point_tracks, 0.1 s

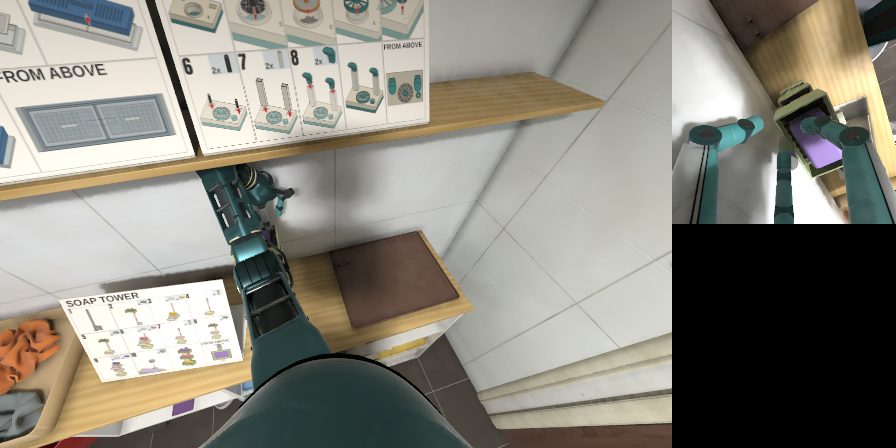R -204 -15 728, 3 66 75, -69 56 -45, 49, tips 0 -36 152, 27 16 152, -26 15 153. Base. Head 1 49. Camera 1678, 0 -66 -75
0: (256.3, 187.4, 0.637)
1: (276.7, 211.8, 0.743)
2: (258.0, 224.3, 0.712)
3: (0.000, -0.036, 0.152)
4: (0.027, 0.016, 0.152)
5: (-0.026, 0.015, 0.153)
base: (0.000, 0.000, 0.000)
head: (0.017, 0.850)

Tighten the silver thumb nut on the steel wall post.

0: (253.8, 187.9, 0.636)
1: (273.1, 213.1, 0.740)
2: (256.6, 224.0, 0.713)
3: (0.000, -0.034, 0.151)
4: (0.020, 0.012, 0.150)
5: (-0.019, 0.011, 0.151)
base: (0.000, 0.000, 0.001)
head: (0.020, 0.850)
